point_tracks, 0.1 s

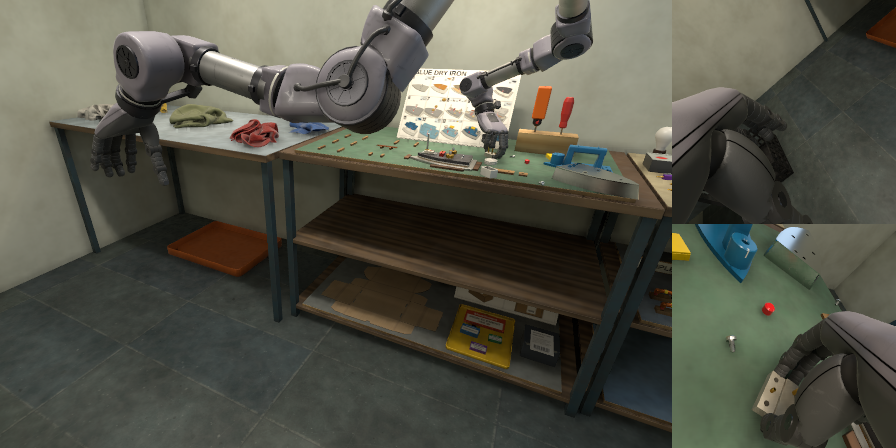R 545 -246 1297, -1 90 43, 32 41 -85, 35, tips 15 22 124, 23 72 125, 5 72 125, -11 40 63, -27 38 57. L -357 -94 692, -1 90 43, 85 24 -48, 96, tips 15 12 123, 26 -105 124, 5 -106 125, -16 -106 122, -40 -102 103. Base. Camera 1141, 1 -90 -43
0: (498.5, 116.9, 1.245)
1: (486.4, 150.3, 1.320)
2: (497.2, 154.2, 1.273)
3: (0.015, 0.022, 0.124)
4: (0.023, 0.072, 0.125)
5: (0.005, 0.072, 0.125)
6: (-0.011, 0.040, 0.063)
7: (-0.027, 0.038, 0.057)
10: (127.4, 105.2, 0.640)
11: (162.1, 178.0, 0.664)
12: (124.4, 167.3, 0.719)
13: (0.015, 0.012, 0.123)
14: (0.026, -0.105, 0.124)
15: (0.005, -0.106, 0.125)
16: (-0.016, -0.106, 0.122)
17: (-0.040, -0.102, 0.103)
base: (0.000, 0.000, 0.000)

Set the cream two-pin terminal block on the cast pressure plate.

0: (499.1, 113.7, 1.242)
1: (488.4, 147.9, 1.311)
2: (496.3, 150.7, 1.276)
3: (0.017, 0.042, 0.119)
4: (0.022, 0.061, 0.123)
5: (0.005, 0.063, 0.123)
6: (-0.011, 0.040, 0.060)
7: (-0.027, 0.038, 0.056)
10: (127.5, 105.2, 0.640)
11: (162.1, 177.9, 0.664)
12: (124.5, 167.3, 0.719)
